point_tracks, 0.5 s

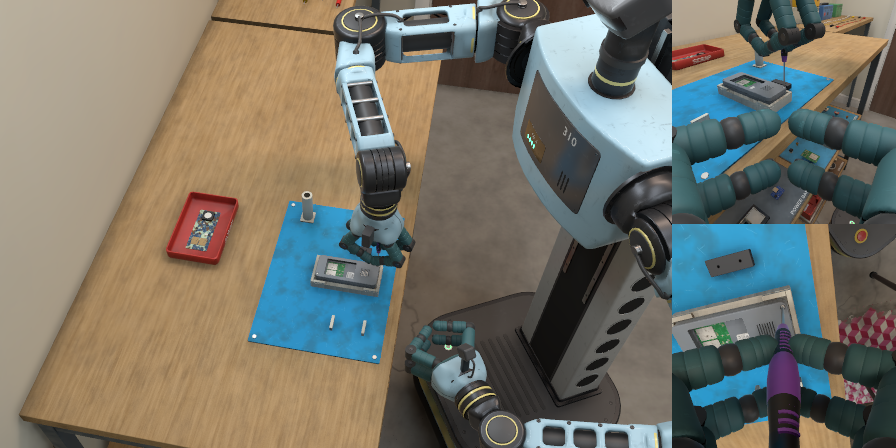R 68 58 1299, 0 63 77, 91 31 -26, 3, tips 18 -10 107, 19 9 108, -19 5 109, -19 -4 109. L 147 169 1213, -42 -64 65, 91 -33 26, 3, tips 19 10 109, 19 -10 109, -19 -10 109, -19 10 109. Base. Camera 1135, 0 -62 -79
0: (377.1, 211.9, 1.206)
1: (367.9, 254.4, 1.302)
2: (380.1, 258.7, 1.296)
3: (0.018, -0.010, 0.107)
4: (0.019, 0.009, 0.108)
5: (-0.019, 0.005, 0.109)
6: (-0.019, -0.004, 0.109)
10: (464.7, 384.4, 1.135)
11: (431.9, 324.2, 1.216)
12: (419.3, 329.5, 1.210)
13: (0.019, 0.010, 0.109)
14: (0.019, -0.010, 0.109)
15: (-0.019, -0.010, 0.109)
16: (-0.019, 0.010, 0.109)
base: (0.000, 0.000, 0.000)

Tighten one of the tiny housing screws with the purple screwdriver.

0: (371.8, 208.6, 1.212)
1: (365.5, 249.0, 1.311)
2: (370.6, 257.3, 1.299)
3: (0.018, 0.000, 0.100)
4: (0.028, -0.006, 0.094)
5: (-0.019, -0.013, 0.092)
6: (-0.019, 0.014, 0.092)
10: (464.5, 384.3, 1.135)
11: (431.8, 324.2, 1.216)
12: (419.2, 329.4, 1.210)
